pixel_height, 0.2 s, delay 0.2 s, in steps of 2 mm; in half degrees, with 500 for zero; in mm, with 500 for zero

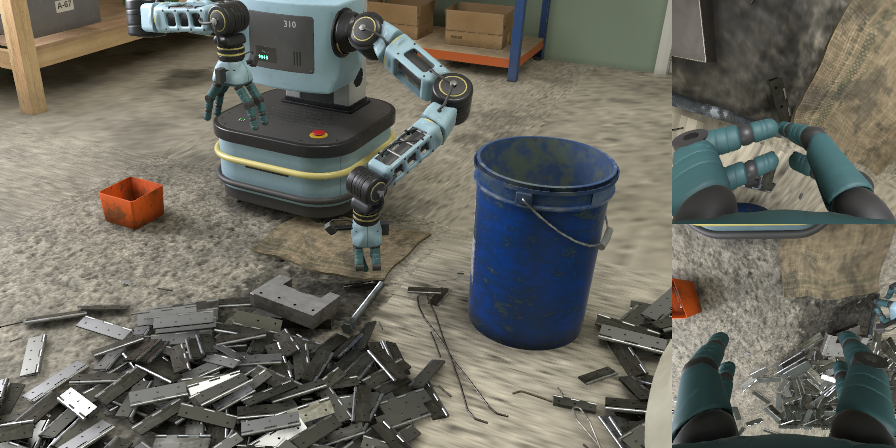R -228 543 1579, 0 100 0, 87 0 -49, 112, tips 19 -66 131, 19 66 131, -19 66 131, -19 -66 131. L 65 849 1434, 1 99 16, -4 -16 99, 0, tips 1 0 133, 19 -12 105, -19 -13 105, -19 13 105. Camera 909, 0 46 89, 100 0 0

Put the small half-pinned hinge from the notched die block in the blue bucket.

L358270026488463498500t500500500i500500500m500500500r500500500
